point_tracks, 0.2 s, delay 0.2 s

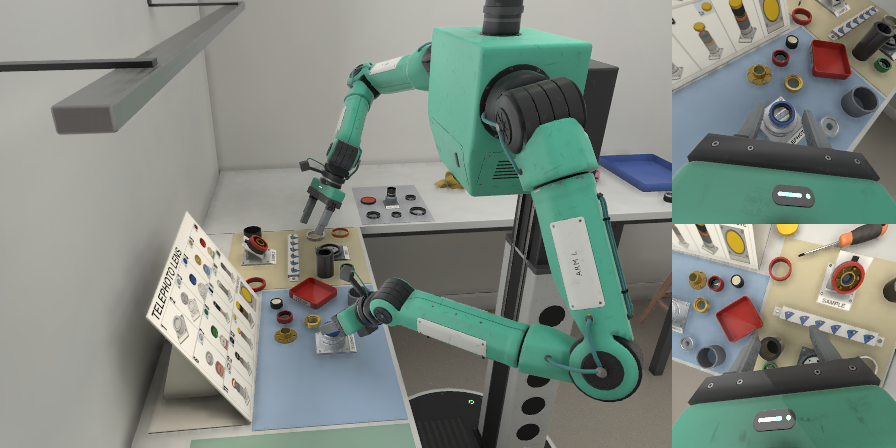R -66 2 1423, -41 90 16, -51 -37 77, 73. L -2 221 1158, -54 34 77, 70 -33 63, 56. Base. Camera 776, -1 -90 -44
0: (328.7, 184.0, 1.405)
1: (319.2, 230.1, 1.388)
2: (303.1, 217.6, 1.459)
10: (365.4, 310.4, 1.065)
11: (345.8, 314.4, 1.182)
12: (322.1, 329.5, 1.134)
base: (0.000, 0.000, 0.000)

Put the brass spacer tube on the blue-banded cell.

0: (328.7, 184.0, 1.404)
1: (319.2, 230.1, 1.387)
2: (303.1, 217.6, 1.459)
10: (342.2, 288.0, 1.100)
11: (336.0, 303.4, 1.215)
12: (308.7, 316.7, 1.170)
